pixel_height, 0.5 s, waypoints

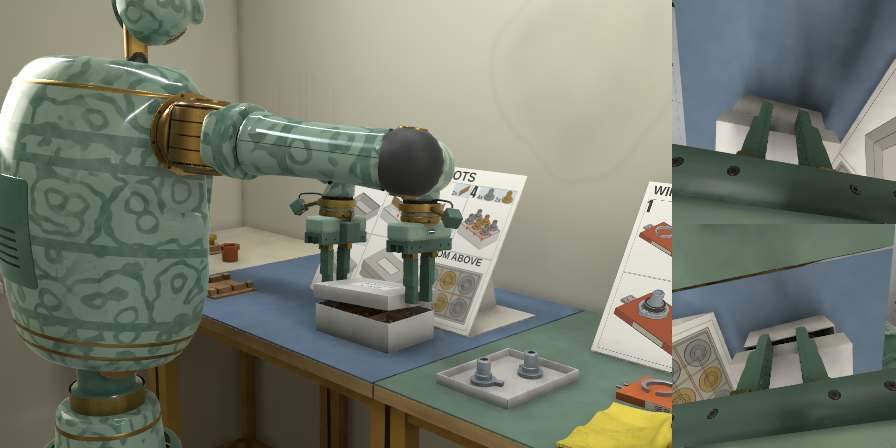R 135 384 1360, -1 99 -11, -72 -9 -69, 26. L -4 399 1500, -4 99 -10, 72 10 69, 26. Base. Camera 471, 0 19 98, 100 0 0

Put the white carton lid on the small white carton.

R417302077501500501499 L334286066501500501499 B500500501
